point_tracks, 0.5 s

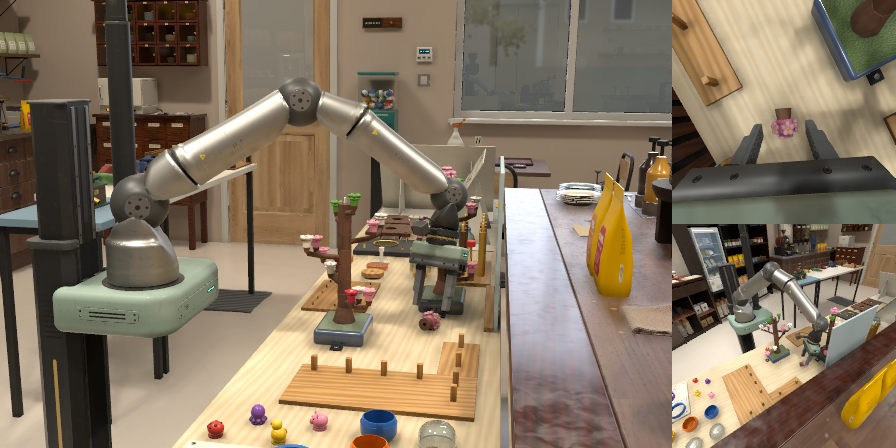R 197 161 1588, -17 99 -4, -82 -12 56, 55. Camera 526, 0 -98 -19
0: (440.0, 243.9, 1.593)
1: (447.1, 304.5, 1.567)
2: (414.4, 298.2, 1.609)

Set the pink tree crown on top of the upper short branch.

0: (439.5, 262.0, 1.601)
1: (446.5, 322.7, 1.575)
2: (414.0, 315.9, 1.617)
